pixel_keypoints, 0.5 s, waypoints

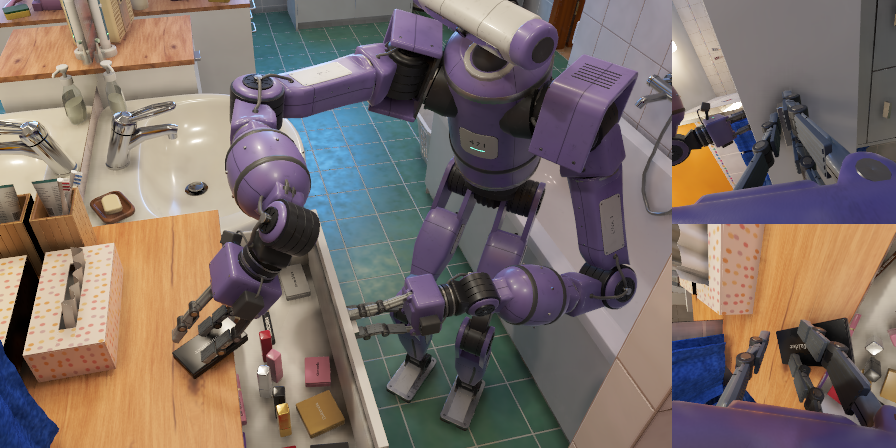R -220 175 914, -62 68 38, 74 35 57, 43. L 35 178 1092, -98 17 -13, 4 75 66, 10. Camera 948, 0 -75 -66

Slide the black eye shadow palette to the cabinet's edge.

R419615472359663495391685483 L578621499518645497517635503
